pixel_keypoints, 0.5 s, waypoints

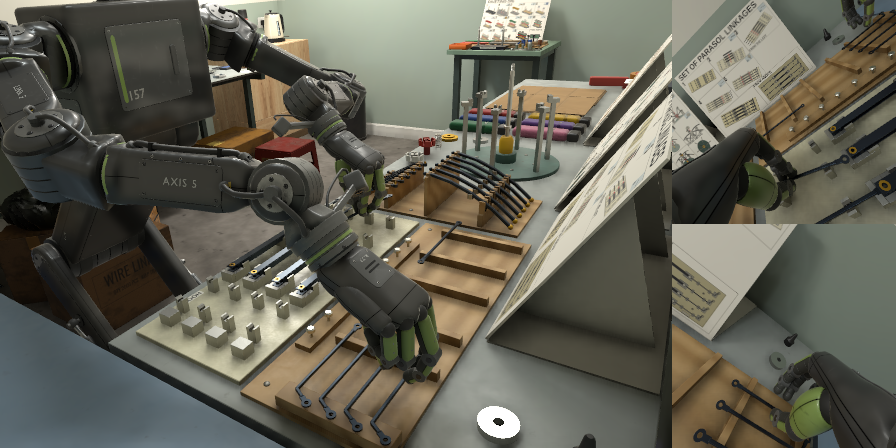R 69 149 550, 13 91 38, 82 12 -55, 17, tips 15 31 125, 24 63 126, 6 62 126, -10 40 66, -22 39 60. L 49 -30 925, 13 92 38, -82 -11 56, 0, tips 15 -38 124, 24 -50 126, 7 -54 125, -10 -42 56, -22 -42 51. Base. Camera 420, -6 -90 -43

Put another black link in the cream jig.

R553559500546697502580713497t500500500m500500500r500500499l500500500 L515384507518478507527480507t503486495i499503498m500505498r499498500l500500500 B500500500
